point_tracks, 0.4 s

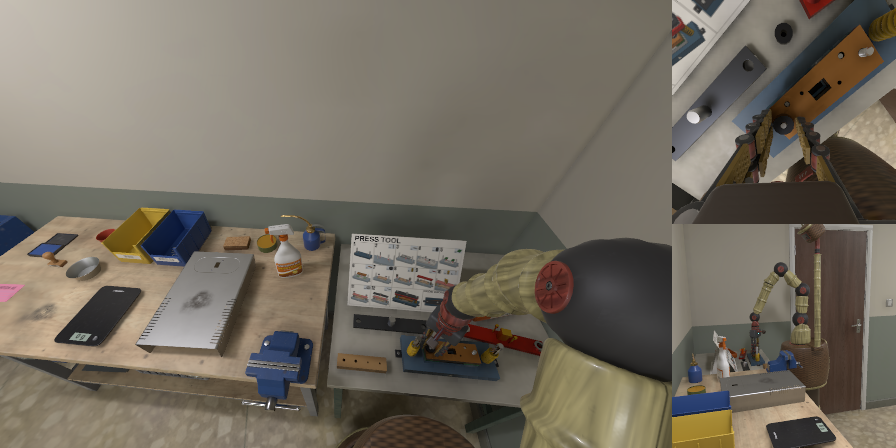R 310 393 779, 0 73 68, 70 49 -53, 34. Base. Camera 1752, 0 -73 -68
0: (442.3, 328.8, 0.698)
1: (423.7, 338.9, 0.793)
2: (438.9, 351.5, 0.765)
base: (0.000, 0.000, 0.000)

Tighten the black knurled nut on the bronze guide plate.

0: (442.5, 328.8, 0.697)
1: (423.1, 345.6, 0.778)
2: (439.5, 344.4, 0.780)
